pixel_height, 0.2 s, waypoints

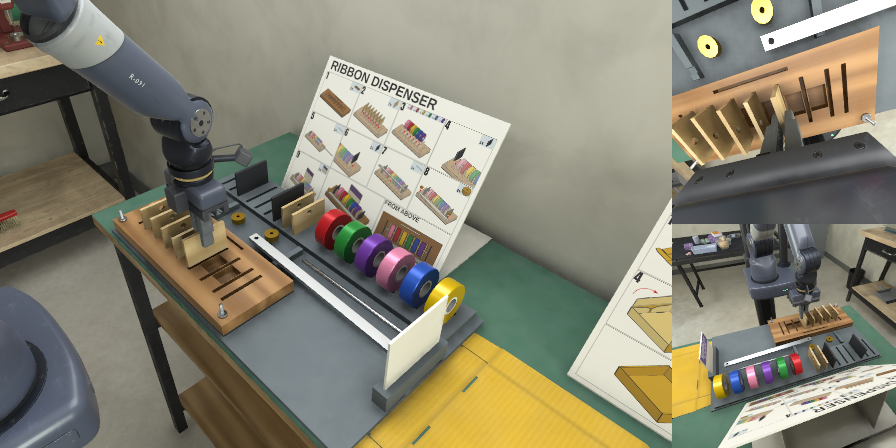R -217 554 672, 0 100 -1, 69 -1 -72, 6. Base. Camera 637, 1 61 79, 100 -1 0

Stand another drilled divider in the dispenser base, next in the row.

R204239076501500500494 B500500500
